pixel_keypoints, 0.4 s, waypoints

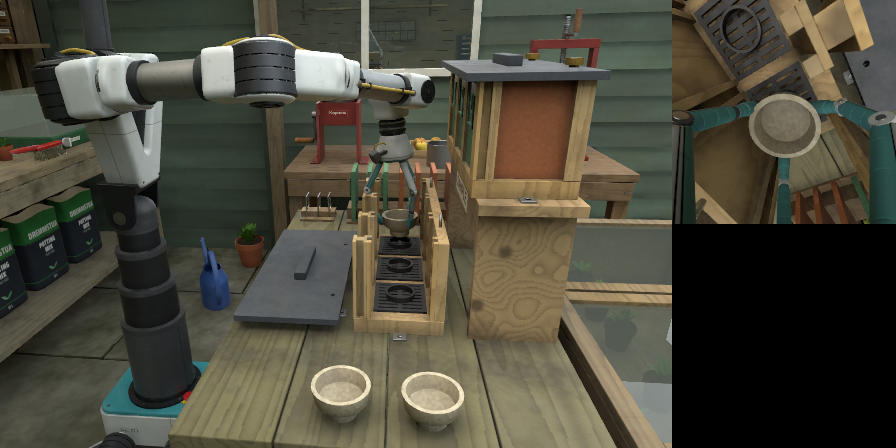R 152 -13 1138, 12 93 34, -39 -27 88, 72, tips 0 -41 199, 37 22 199, -37 21 199. Base. Camera 500, -2 -93 -36

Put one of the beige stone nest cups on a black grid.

R558422501572502507555488496t500518497i474484493m525485494 B500500500
